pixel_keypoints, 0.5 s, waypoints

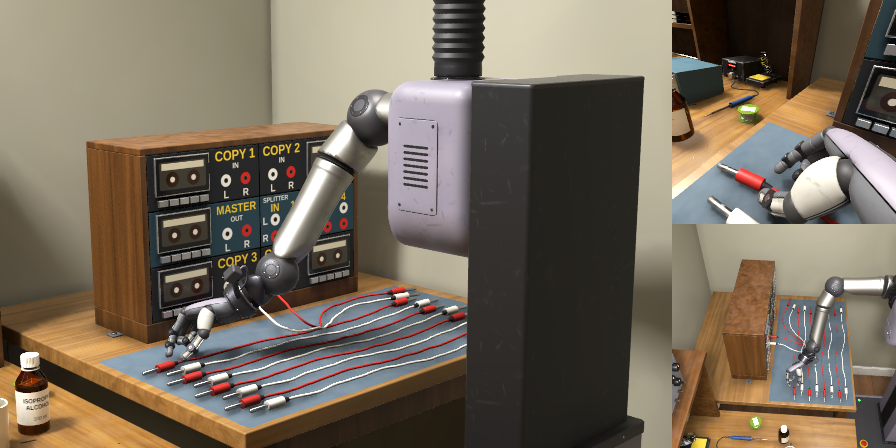R -251 204 1637, -44 82 -37, -77 -12 63, 11, tips 12 23 104, 13 56 106, 6 37 62, -8 34 55. Base. Camera 1334, 0 -98 -19

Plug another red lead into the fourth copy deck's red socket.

R377606500347704501336699499t500502500i500497500m500500500r500500500 B500500500
